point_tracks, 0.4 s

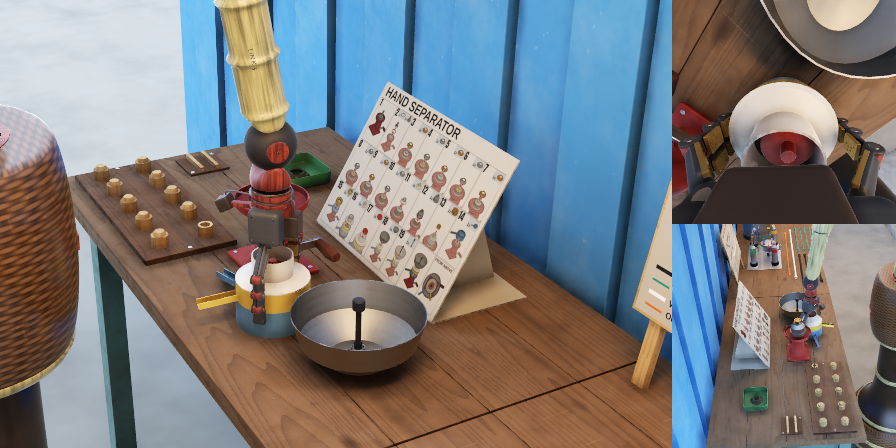R -103 125 1837, -1 90 44, -27 42 -86, 121. Camera 956, 1 -89 -45
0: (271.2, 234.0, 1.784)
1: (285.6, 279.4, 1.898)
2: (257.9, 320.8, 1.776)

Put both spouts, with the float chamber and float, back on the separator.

0: (271.2, 232.3, 1.782)
1: (284.8, 279.1, 1.892)
2: (258.9, 317.7, 1.778)
